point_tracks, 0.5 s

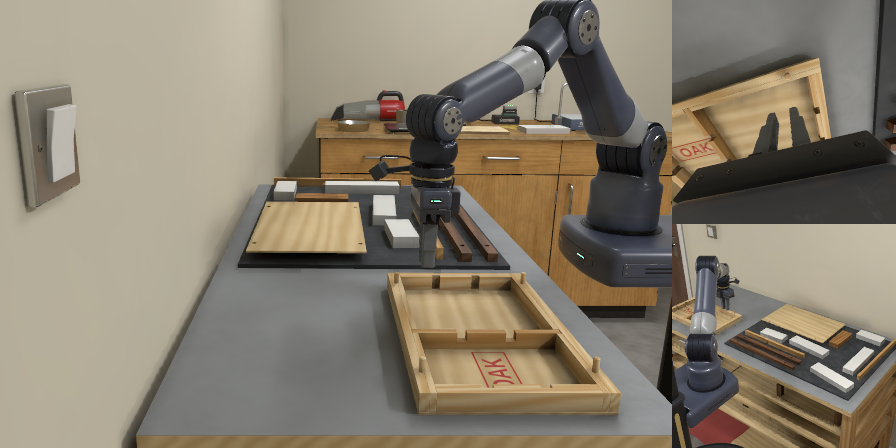R 147 54 1031, -2 96 26, -1 -27 96, 19. Base. Camera 409, 1 -96 -27
0: (430.0, 183.6, 0.999)
1: (427.6, 260.0, 1.013)
2: (424.0, 252.5, 1.050)
base: (0.000, 0.000, 0.000)

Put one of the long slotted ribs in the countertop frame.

0: (389.8, 169.1, 1.128)
1: (388.3, 237.3, 1.140)
2: (386.6, 230.7, 1.181)
